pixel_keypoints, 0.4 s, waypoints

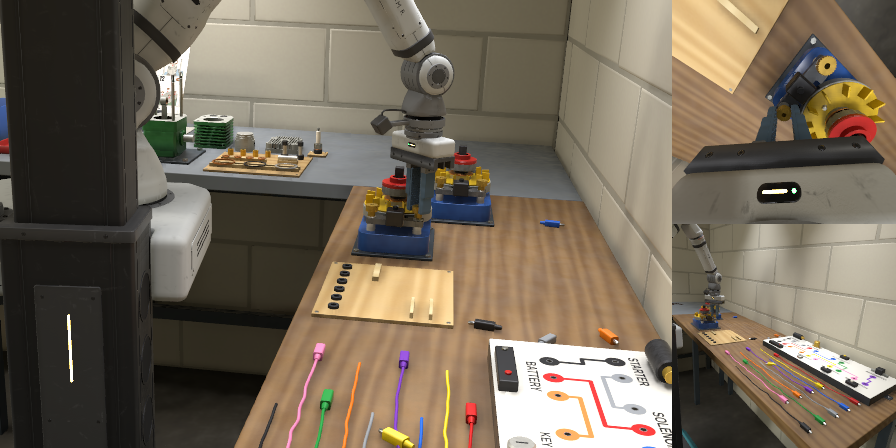R 141 -32 1499, -4 96 28, -59 -25 77, 20. Base. Camera 473, 4 -96 -28

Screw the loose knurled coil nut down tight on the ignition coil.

R586367500593476497571465504 B500500500
